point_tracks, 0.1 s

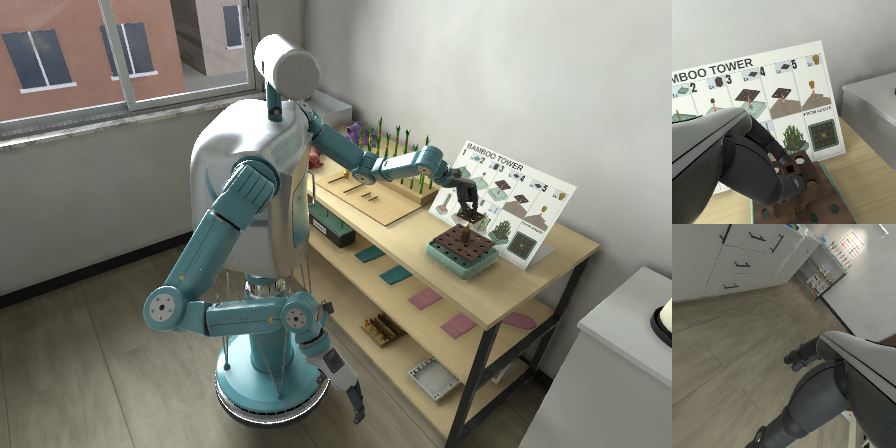R 7 374 899, -3 82 57, 72 41 -55, 96, tips 15 -12 123, 21 106 124, 4 106 125. L 420 -42 1287, 33 93 18, -74 37 -56, 6, tips 16 -31 124, 16 -60 125, 7 -45 63. Base. Camera 879, 2 -82 -57
0: (340.4, 360.7, 0.831)
1: (319.4, 379.4, 0.931)
2: (358.5, 413.7, 0.867)
3: (0.015, -0.012, 0.123)
4: (0.021, 0.106, 0.124)
5: (0.004, 0.106, 0.125)
10: (459.9, 172.7, 1.265)
11: (468.2, 211.0, 1.279)
12: (472.9, 208.0, 1.294)
13: (0.016, -0.031, 0.124)
14: (0.016, -0.060, 0.125)
15: (0.007, -0.045, 0.063)
base: (0.000, 0.000, 0.000)

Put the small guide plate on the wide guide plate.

0: (340.4, 360.7, 0.831)
1: (319.4, 379.3, 0.932)
2: (358.5, 413.7, 0.867)
10: (459.3, 175.4, 1.272)
11: (468.1, 213.1, 1.287)
12: (471.7, 210.9, 1.299)
13: (0.017, -0.040, 0.121)
14: (0.017, -0.051, 0.122)
